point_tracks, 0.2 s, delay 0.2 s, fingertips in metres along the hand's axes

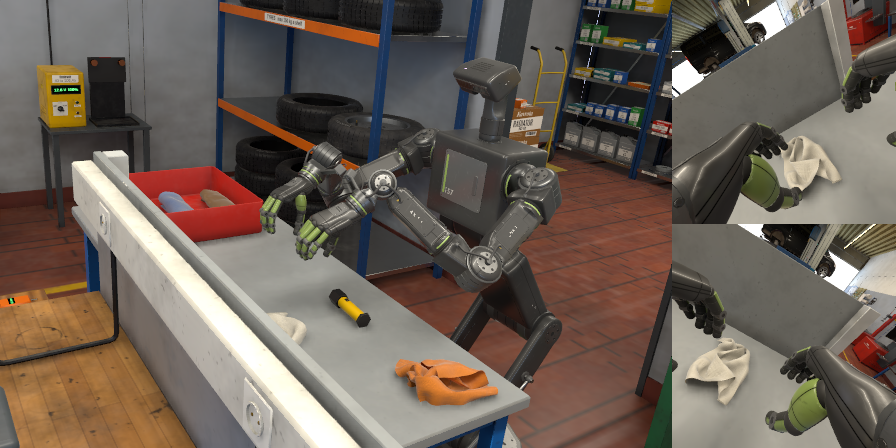R -131 13 1675, -16 98 10, -81 -7 -58, 57, tips 15 11 125, 21 83 125, 4 83 125, -13 83 121, -28 86 109. L -51 63 1562, -34 86 38, 81 7 58, 57, tips 15 -11 125, 21 -83 125, 4 -83 125, -12 -83 121, -28 -85 110. Base. Camera 1670, 8 -93 -36
0: (290.4, 181.3, 1.664)
1: (296.1, 229.3, 1.697)
2: (270.0, 227.2, 1.653)
3 thumb: (0.015, 0.011, 0.125)
4 index: (0.021, 0.083, 0.125)
5 middle: (0.004, 0.083, 0.125)
6 ring: (-0.013, 0.083, 0.121)
7 little: (-0.028, 0.086, 0.109)
10: (330.3, 205.4, 1.516)
11: (326.7, 250.6, 1.584)
12: (299.5, 249.2, 1.539)
13 thumb: (0.015, -0.011, 0.125)
14 index: (0.021, -0.083, 0.125)
15 middle: (0.004, -0.083, 0.125)
16 ring: (-0.012, -0.083, 0.121)
17 little: (-0.028, -0.085, 0.110)
base: (0.000, 0.000, 0.000)

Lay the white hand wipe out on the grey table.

0: (289.9, 181.5, 1.664)
1: (295.7, 229.5, 1.698)
2: (269.6, 227.4, 1.653)
4 index: (0.021, 0.082, 0.126)
5 middle: (0.004, 0.082, 0.125)
10: (329.8, 205.5, 1.517)
11: (326.3, 250.7, 1.584)
12: (299.0, 249.4, 1.539)
14 index: (0.021, -0.082, 0.125)
15 middle: (0.004, -0.082, 0.125)
base: (-0.001, 0.040, 0.000)
